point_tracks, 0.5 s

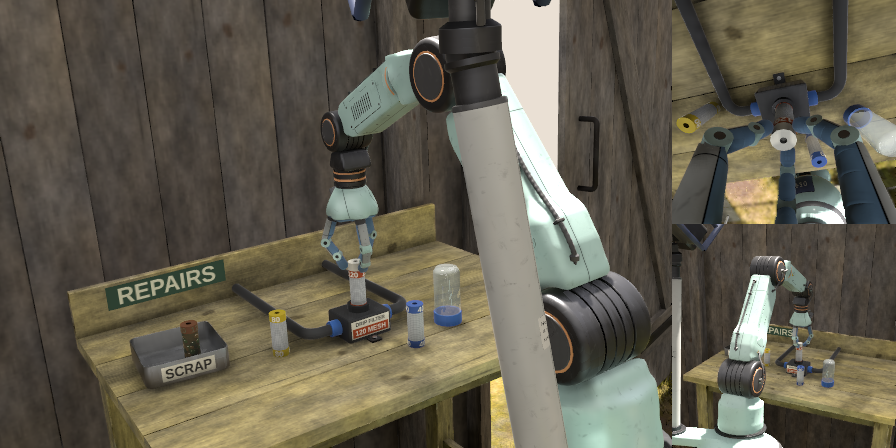R 37 72 1395, 7 96 27, 98 -2 -19, 28, tips 0 -23 146, 21 7 146, -16 15 146. Base. Camera 1426, -7 -96 -28
0: (350.5, 199.5, 1.362)
1: (342.2, 261.4, 1.400)
2: (367.6, 261.2, 1.390)
3: (0.000, -0.023, 0.146)
4: (0.021, 0.007, 0.146)
5: (-0.016, 0.015, 0.146)
base: (0.000, 0.000, 0.000)

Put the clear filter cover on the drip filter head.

0: (361.6, 176.2, 1.354)
1: (345.2, 242.6, 1.374)
2: (386.1, 235.5, 1.398)
3: (0.000, -0.039, 0.146)
4: (0.034, 0.019, 0.146)
5: (-0.034, 0.020, 0.146)
